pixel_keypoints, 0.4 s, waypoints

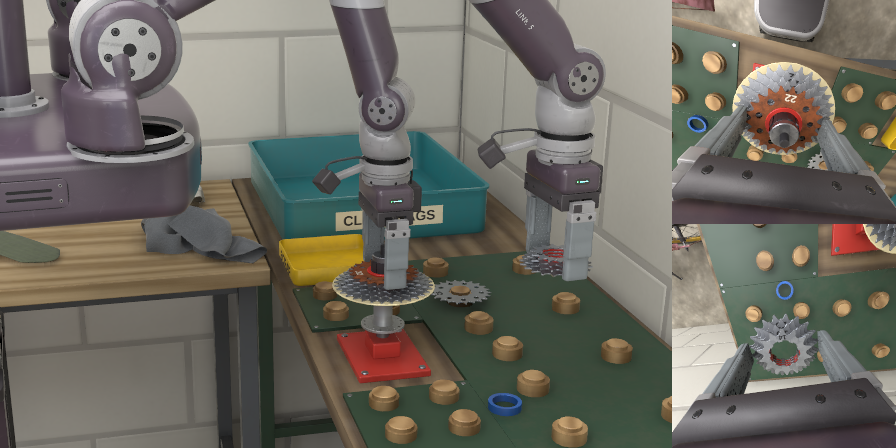R 265 38 1304, 0 94 33, -29 -31 90, 84. L 65 56 1470, 0 94 34, -25 -33 91, 92. Base. Camera 670, 0 -94 -33

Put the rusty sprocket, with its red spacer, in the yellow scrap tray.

R724402500735566504700527496 L548427498536534495557573502 B500500500
